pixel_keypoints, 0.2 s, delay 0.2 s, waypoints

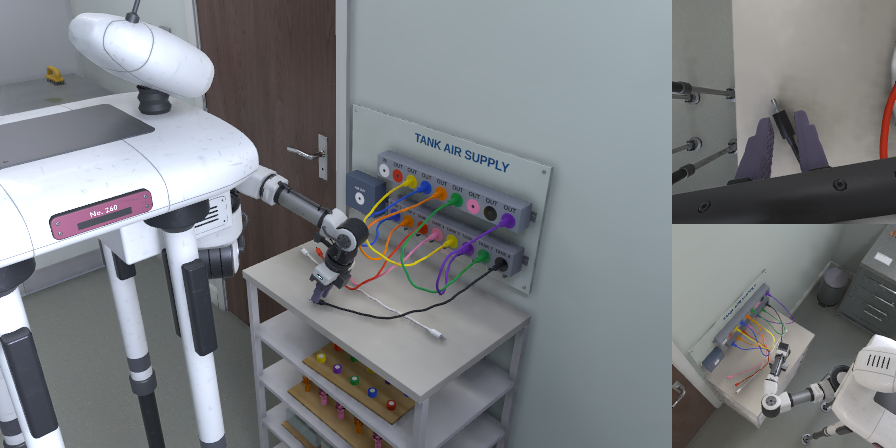R -41 182 1560, -34 70 62, 61 -34 72, 22. Base. Camera 924, 0 -88 -47

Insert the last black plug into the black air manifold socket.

R499565505478615505488605504 B500500500
